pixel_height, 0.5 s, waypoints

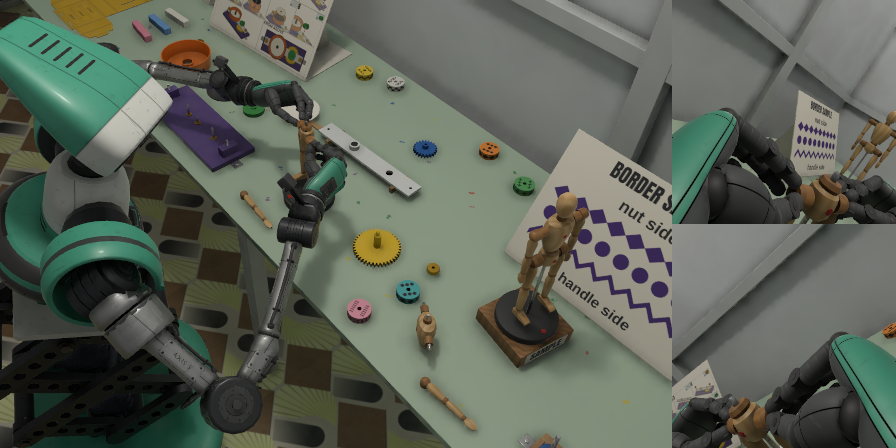R -44 931 1061, -33 11 94, 91 -23 34, 0, tips 15 39 125, 21 49 125, 4 54 124, -13 47 122, -27 51 110. L -80 929 1157, 46 19 -87, -86 32 -39, 3, tips 14 -35 124, 21 -51 125, 3 -53 124, -13 -47 122, -27 -49 109. Base. Camera 1126, 0 74 67, 100 0 0

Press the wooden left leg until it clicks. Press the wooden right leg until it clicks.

R314151194500499500500t501513496i499496498m500497500r500503500l500502499 L295114195500501500497t502491498i499505498m501502500r500496500l500496500 B500500500
